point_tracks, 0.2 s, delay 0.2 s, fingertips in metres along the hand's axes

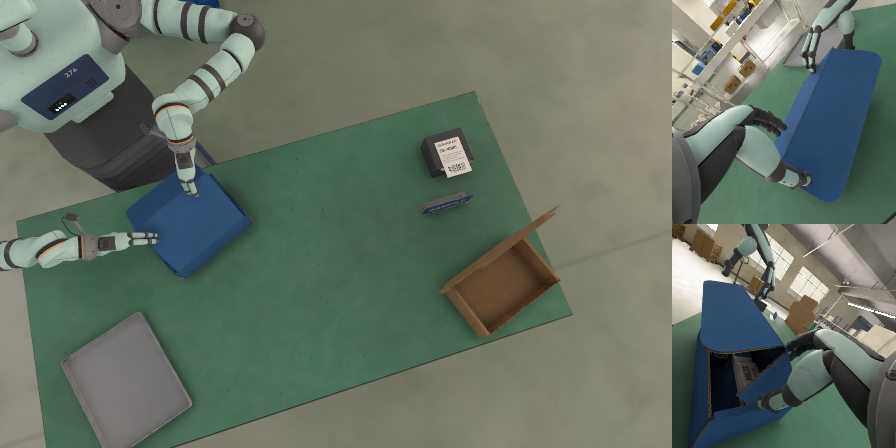R -508 38 1129, 37 -1 93, 93 -6 -37, 66, tips 13 0 104, 18 80 105, 3 78 105. L -380 -119 1122, -10 20 97, -21 -96 17, 66, tips 13 0 104, 18 -78 106, 3 -79 105. Base. Camera 1259, 0 -25 -97
0: (102.3, 239.6, 1.018)
1: (129.9, 238.2, 1.145)
2: (154.7, 236.6, 1.114)
3 thumb: (0.013, 0.000, 0.104)
4 index: (0.018, 0.080, 0.105)
5 middle: (0.003, 0.078, 0.105)
10: (178.4, 162.3, 1.005)
11: (187.6, 162.3, 1.130)
12: (192.5, 193.3, 1.115)
13 thumb: (0.013, 0.000, 0.104)
14 index: (0.018, -0.078, 0.106)
15 middle: (0.003, -0.079, 0.105)
base: (0.000, 0.000, 0.000)

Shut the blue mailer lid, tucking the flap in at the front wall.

0: (103.7, 238.5, 1.011)
1: (127.7, 238.0, 1.139)
2: (154.0, 236.8, 1.114)
4 index: (0.018, 0.076, 0.106)
10: (150.2, 173.7, 1.002)
11: (165.4, 176.8, 1.128)
12: (172.7, 206.3, 1.106)
14 index: (0.018, -0.079, 0.105)
15 middle: (0.004, -0.079, 0.105)
